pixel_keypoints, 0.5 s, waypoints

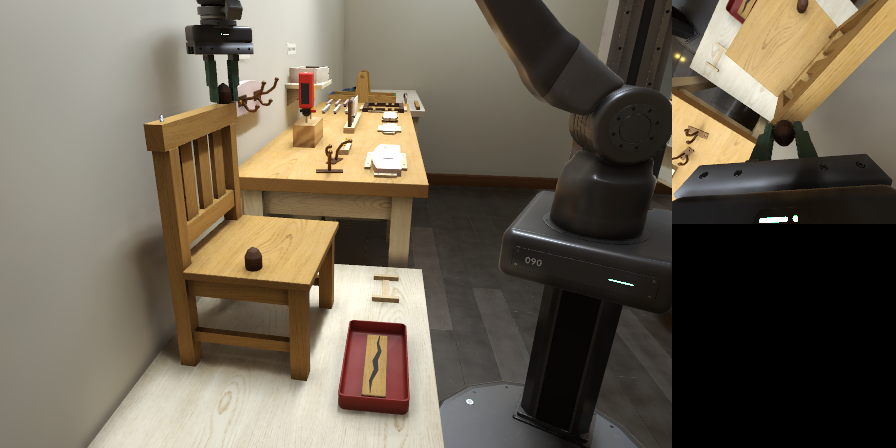R -213 -244 872, -1 93 36, -81 21 -55, 28. Base. Camera 531, 1 -93 -37

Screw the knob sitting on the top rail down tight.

R383205499398307481378307519 B500500500
